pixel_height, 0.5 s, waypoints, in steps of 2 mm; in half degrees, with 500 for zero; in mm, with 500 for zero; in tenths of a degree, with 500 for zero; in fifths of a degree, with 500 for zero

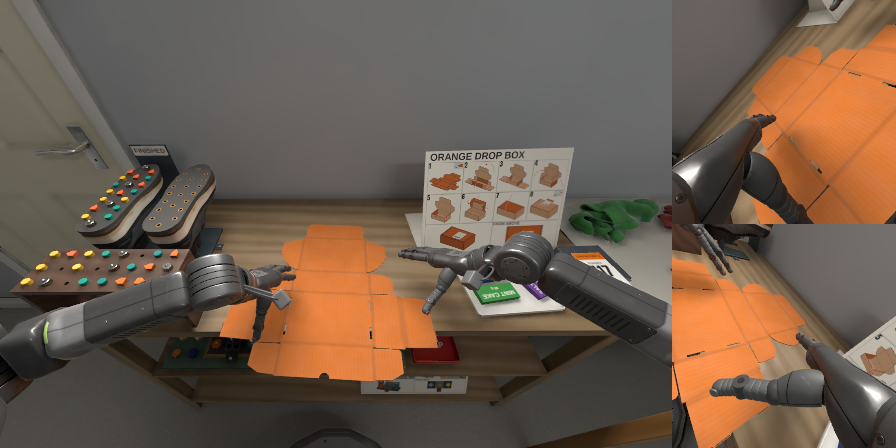R 223 534 344, -14 99 -8, -54 0 84, 96, tips 92 2 97, 27 145 95, 4 153 102, -18 144 98, -39 124 84. L -143 544 296, -1 99 -13, -30 -13 -95, 96, tips 18 28 116, 26 -135 106, 4 -153 102, -17 -144 97, -39 -124 84. Base. Head 0 42. Camera 1407, 0 69 73, 100 0 0

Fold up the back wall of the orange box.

R439270438516451523500t514501484i500500500m500500500r501500500l499500499 L297326426504554499500t500504498i501493492m500501500r500500500l500499499 B500500500
